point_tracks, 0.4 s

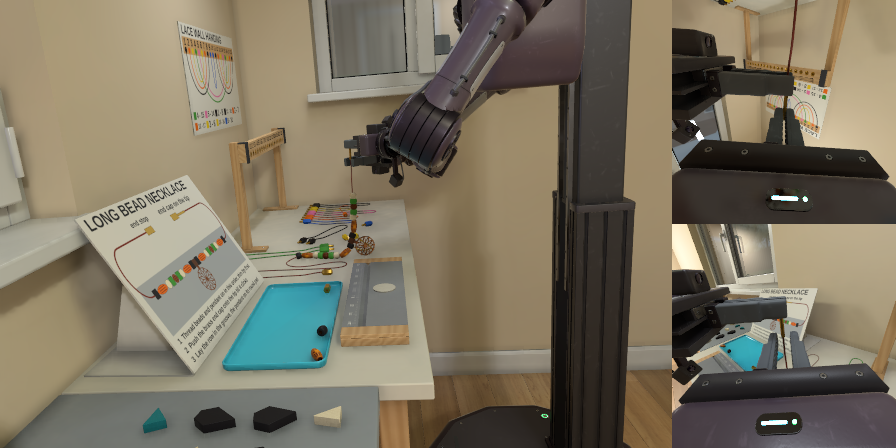R 41 -156 1321, -77 22 -60, -63 -12 77, 16. L 36 -198 1304, -63 -11 77, -77 20 -61, 3. Base. Camera 417, -8 -97 -24
0: (385.5, 154.0, 1.392)
1: (356.2, 161.1, 1.307)
2: (346.6, 160.6, 1.335)
10: (383.8, 142.5, 1.212)
11: (346.0, 143.4, 1.297)
12: (353.1, 142.4, 1.311)
base: (0.000, 0.000, 0.000)

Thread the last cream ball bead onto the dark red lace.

0: (385.5, 153.7, 1.393)
1: (354.0, 160.8, 1.314)
2: (348.8, 160.6, 1.329)
10: (383.7, 142.3, 1.212)
11: (344.4, 143.4, 1.294)
12: (354.6, 142.0, 1.314)
